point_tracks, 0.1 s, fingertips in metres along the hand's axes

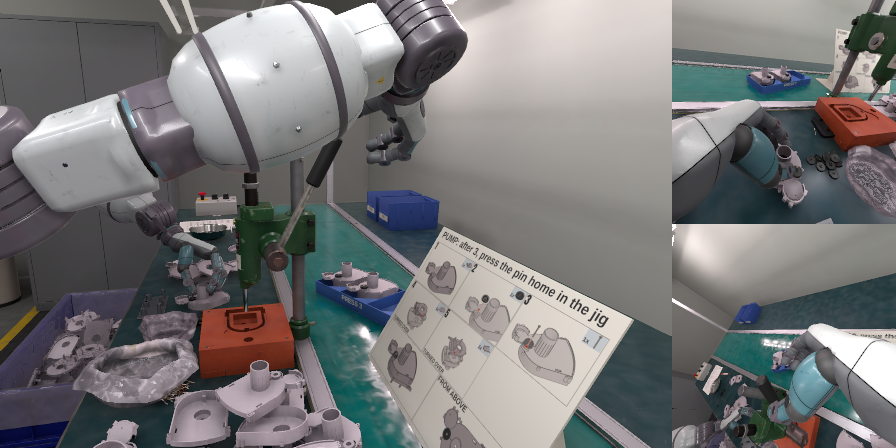R 31 -136 700, -64 26 72, 76 23 60, 72, tips 21 11 153, 30 104 155, 6 104 154. L -348 167 1133, 16 90 -42, -97 5 -25, 21, tips 22 -39 152, 33 -79 154, 9 -80 153. Base. Camera 1231, 1 -97 -23
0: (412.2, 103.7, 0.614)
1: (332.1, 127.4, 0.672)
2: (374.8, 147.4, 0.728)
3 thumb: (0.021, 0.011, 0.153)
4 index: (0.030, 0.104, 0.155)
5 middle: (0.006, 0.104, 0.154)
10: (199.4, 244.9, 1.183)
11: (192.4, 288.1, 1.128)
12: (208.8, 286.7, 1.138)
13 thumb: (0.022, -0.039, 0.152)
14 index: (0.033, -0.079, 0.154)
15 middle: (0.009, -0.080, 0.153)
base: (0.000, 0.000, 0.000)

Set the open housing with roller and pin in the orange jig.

0: (412.3, 103.8, 0.614)
1: (332.3, 127.5, 0.672)
2: (374.9, 147.5, 0.728)
10: (199.0, 239.9, 1.178)
11: (195.2, 282.7, 1.125)
12: (205.6, 281.8, 1.131)
13 thumb: (0.023, -0.051, 0.149)
14 index: (0.032, -0.072, 0.152)
15 middle: (0.008, -0.073, 0.151)
